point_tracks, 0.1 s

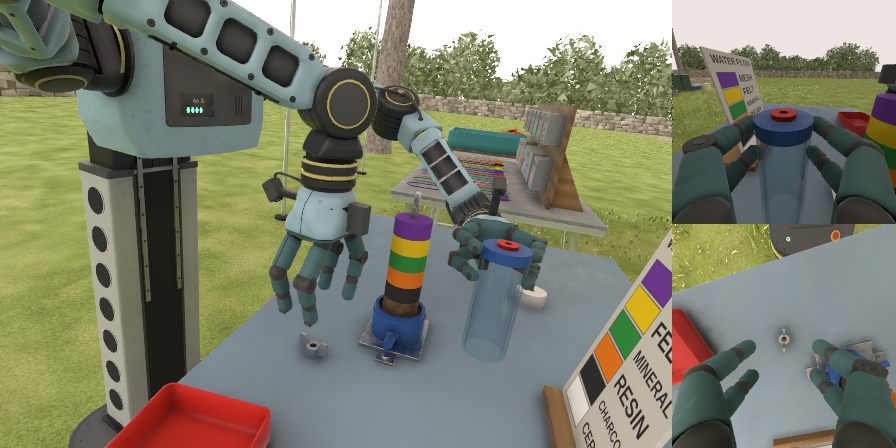R -21 85 479, -9 94 32, 57 -21 79, 58, tips 19 -37 131, 19 37 131, -19 37 131, -19 -37 131. L 211 52 513, -19 30 -94, -98 -15 15, 51, tips 19 33 130, 19 -34 131, -19 -34 131, -19 33 131. Base. Camera 320, 9 -94 -32
0: (325.8, 196.8, 0.440)
1: (296.1, 306.6, 0.448)
2: (336.0, 283.4, 0.509)
3: (0.019, -0.037, 0.131)
4: (0.019, 0.037, 0.131)
5: (-0.019, 0.037, 0.131)
6: (-0.019, -0.037, 0.131)
10: (485.4, 233.0, 0.625)
11: (472.0, 259.1, 0.518)
12: (530.2, 268.1, 0.508)
13: (0.019, 0.033, 0.130)
14: (0.019, -0.034, 0.131)
15: (-0.019, -0.034, 0.131)
16: (-0.019, 0.033, 0.131)
base: (0.000, 0.000, 0.000)

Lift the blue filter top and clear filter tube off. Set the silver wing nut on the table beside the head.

0: (325.8, 196.8, 0.440)
1: (296.0, 306.6, 0.448)
2: (336.0, 283.3, 0.510)
10: (484.9, 234.8, 0.626)
11: (477.3, 262.2, 0.517)
12: (523.6, 269.4, 0.509)
13: (0.019, 0.019, 0.127)
14: (0.019, -0.009, 0.124)
15: (-0.019, -0.009, 0.124)
16: (-0.019, 0.009, 0.124)
